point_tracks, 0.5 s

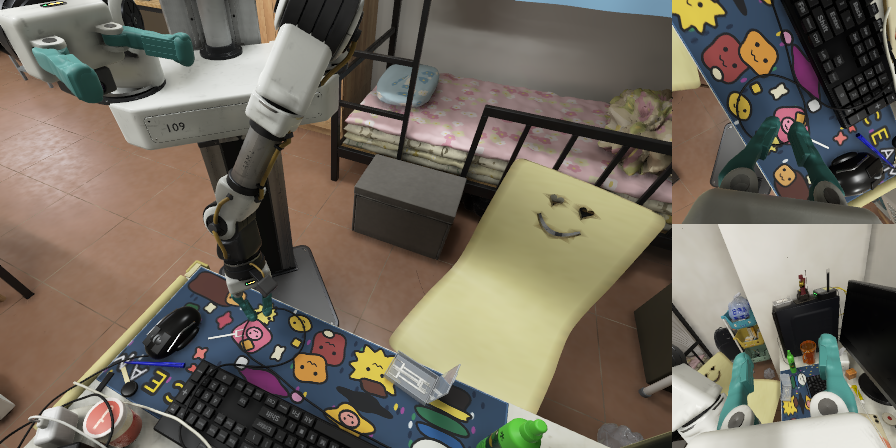R -153 -124 255, 88 39 -26, -46 61 -65, 72. L -143 160 614, 14 90 42, -92 28 -28, 10. Camera 655, 2 -69 -72
0: (34.1, 25.3, 0.286)
1: (180.8, 46.6, 0.285)
2: (77.6, 81.7, 0.225)
10: (241.0, 254.0, 0.564)
11: (250.0, 312.4, 0.610)
12: (265.9, 306.7, 0.619)

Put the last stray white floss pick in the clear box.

0: (33.6, 25.1, 0.286)
1: (180.3, 46.4, 0.285)
2: (76.9, 81.3, 0.225)
10: (196.4, 247.2, 0.595)
11: (202.5, 304.9, 0.636)
12: (218.6, 302.2, 0.640)
